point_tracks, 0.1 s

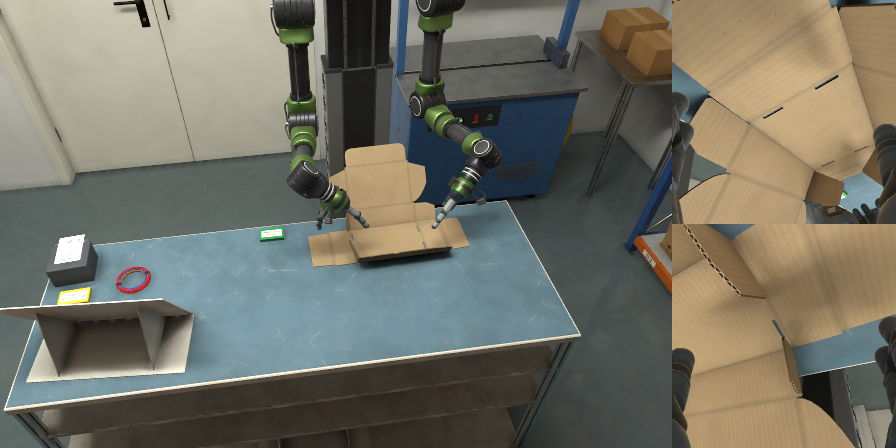R 19 -1 1662, 20 59 79, -97 -2 26, 126, tips 0 -75 145, 12 74 147, -12 74 147. L 343 -31 1705, -39 69 61, -45 44 -78, 126, tips 0 75 146, 12 -74 147, -12 -74 147. Base. Camera 2055, -3 -72 -69
0: (333.4, 199.1, 1.568)
1: (363.9, 223.3, 1.643)
2: (318.9, 222.4, 1.681)
3: (0.000, -0.075, 0.145)
4: (0.012, 0.074, 0.147)
5: (-0.012, 0.074, 0.147)
10: (461.5, 186.3, 1.631)
11: (434.7, 223.4, 1.648)
12: (447.9, 204.0, 1.761)
13: (0.000, 0.075, 0.146)
14: (0.012, -0.074, 0.147)
15: (-0.012, -0.074, 0.147)
base: (0.000, 0.000, 0.000)

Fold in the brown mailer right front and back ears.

0: (340.4, 196.2, 1.575)
1: (367.1, 221.5, 1.658)
2: (320.9, 224.3, 1.671)
3: (0.000, -0.076, 0.145)
4: (0.012, 0.074, 0.146)
5: (-0.012, 0.074, 0.146)
10: (465.9, 187.3, 1.642)
11: (440.6, 225.1, 1.652)
12: (446.8, 203.4, 1.771)
13: (0.000, 0.075, 0.145)
14: (0.012, -0.074, 0.146)
